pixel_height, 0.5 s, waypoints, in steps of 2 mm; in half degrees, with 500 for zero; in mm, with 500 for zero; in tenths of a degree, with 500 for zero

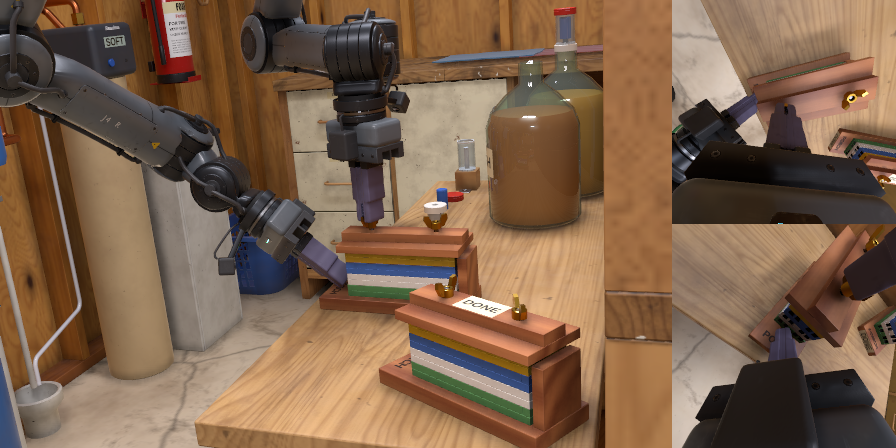R -30 353 1000, 73 66 -15, 32 -53 -78, 0. L 19 262 979, 0 100 1, 66 1 -75, 3. Base. Camera 1111, -3 27 96, 99 10 0

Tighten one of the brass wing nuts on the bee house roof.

R340276377500500501501 L369210425500634500497 B500500500
